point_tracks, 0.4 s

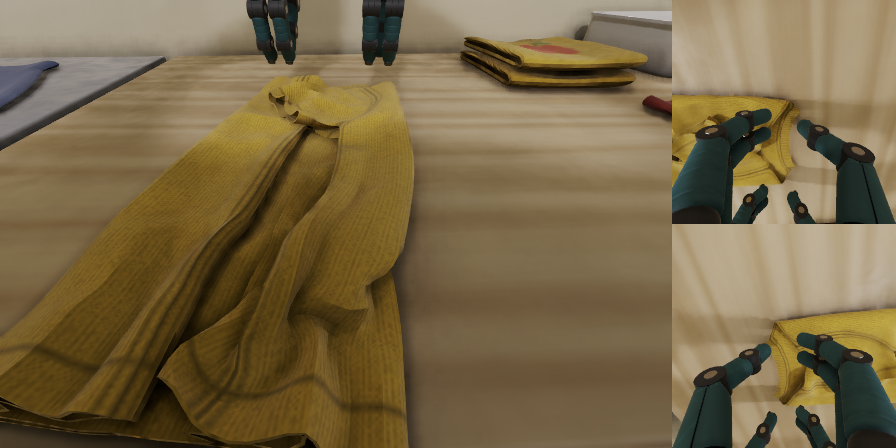R 54 -218 353, 0 77 64, -14 64 -76, 28, tips 0 -23 145, 12 22 146, -12 22 147. L -66 -228 369, 0 76 64, 13 -64 76, 28, tips 0 23 145, 12 -22 146, -12 -22 146. Base. Head 0 40. Camera 895, 0 -76 -64
0: (391.7, -100.8, 0.276)
1: (379.6, 41.9, 0.371)
2: (378.7, 48.5, 0.335)
3: (0.000, -0.023, 0.145)
4: (0.012, 0.022, 0.146)
5: (-0.012, 0.022, 0.147)
10: (269.6, -93.0, 0.292)
11: (288.2, 41.8, 0.388)
12: (278.1, 48.1, 0.351)
13: (0.000, 0.023, 0.145)
14: (0.012, -0.022, 0.146)
15: (-0.012, -0.022, 0.146)
base: (0.000, 0.000, 0.000)
head: (0.002, 0.700)

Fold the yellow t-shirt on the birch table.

0: (389.9, -93.7, 0.279)
1: (378.0, 46.0, 0.374)
2: (377.7, 52.9, 0.338)
3: (0.000, -0.022, 0.145)
5: (-0.012, 0.022, 0.146)
10: (270.6, -86.2, 0.295)
11: (288.5, 45.6, 0.391)
12: (279.3, 52.5, 0.355)
14: (0.012, -0.023, 0.147)
